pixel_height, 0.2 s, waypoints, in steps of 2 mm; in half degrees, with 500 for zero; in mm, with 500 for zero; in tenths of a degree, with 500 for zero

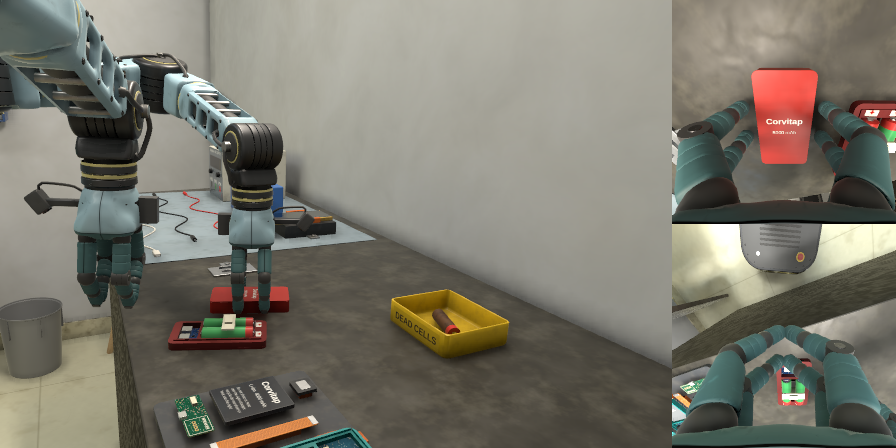R -259 244 578, -2 100 -1, -13 1 99, 0, tips 19 -6 130, 19 8 130, -19 6 130, -19 -7 131. L -115 292 722, 0 100 0, 13 0 -99, 70, tips 19 43 131, 19 -43 131, -19 -43 131, -19 43 131. Base. Camera 1178, 1 24 97, 100 -5 0

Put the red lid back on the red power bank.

R113293467500500500500t500496501i500502500m500502500r500499500 L251291443500500500488t500492500i500509500m500508500r500492500
